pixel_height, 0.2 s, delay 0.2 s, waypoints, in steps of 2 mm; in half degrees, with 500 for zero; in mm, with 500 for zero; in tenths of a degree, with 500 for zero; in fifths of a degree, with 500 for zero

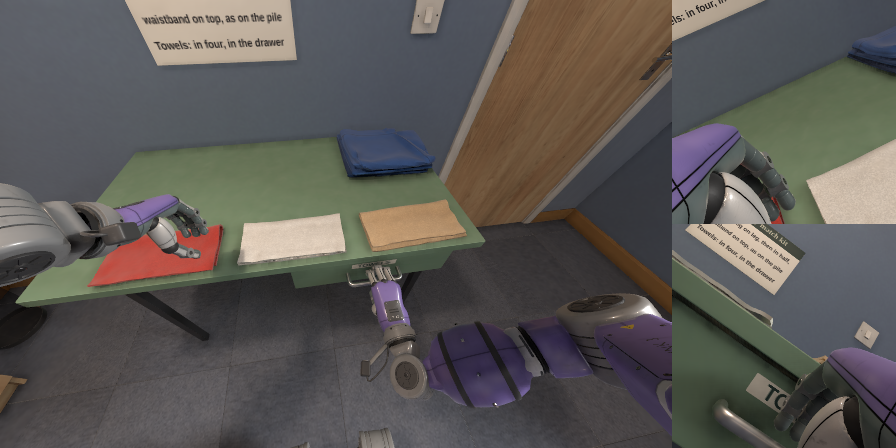R 94 546 269, -11 67 74, -10 -74 66, 40, tips 15 19 124, 21 74 125, 4 74 125, -12 75 122. L -254 327 246, 20 97 12, 15 9 -98, 33, tips 15 -23 124, 21 -70 125, 4 -71 125, -13 -71 122. Base. Head -9 49. Camera 1244, 0 75 66, 100 0 0

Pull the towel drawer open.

R370282348500500500494t500505500i500497500m500496500r500495500 L195240459500500500501t500501500i500499500r500500499 B500500500 E496500
